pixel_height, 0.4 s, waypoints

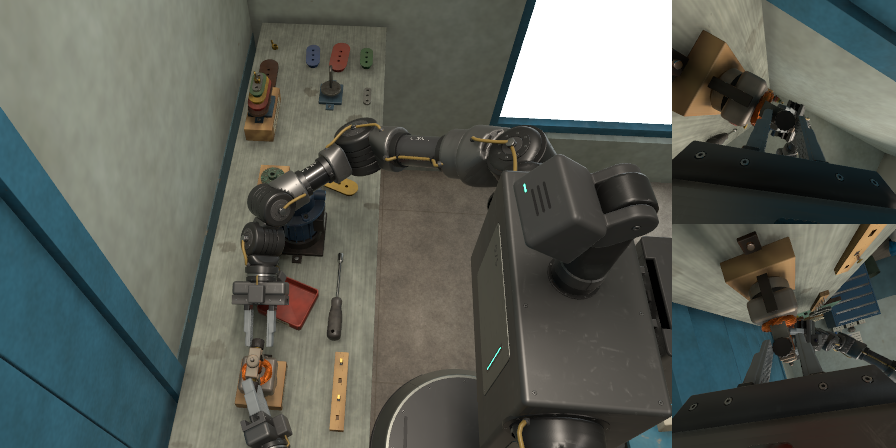R -174 1129 449, -2 44 -90, 99 -9 -7, 33. L -180 1130 348, -35 11 93, -27 -96 1, 33. Base. Camera 1265, -1 84 55, 100 1 0

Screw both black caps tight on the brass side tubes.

R259339136507500616500 L250389137492501386500 B500500500
